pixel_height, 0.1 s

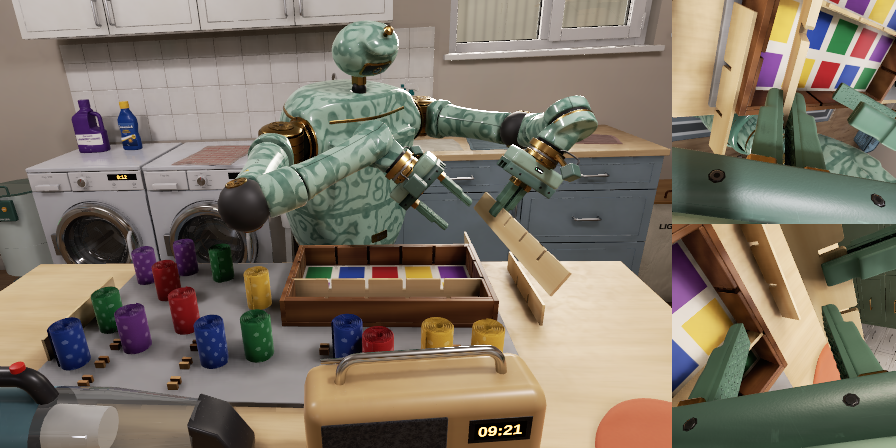R 220 331 869, 74 64 -23, 62 -77 -17, 58. L 307 332 863, -56 83 0, -83 -56 -2, 4. Base. Camera 504, -2 37 93, 100 4 0

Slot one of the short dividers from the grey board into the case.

R445219170503516510500 L498211172500500500496 B500500500
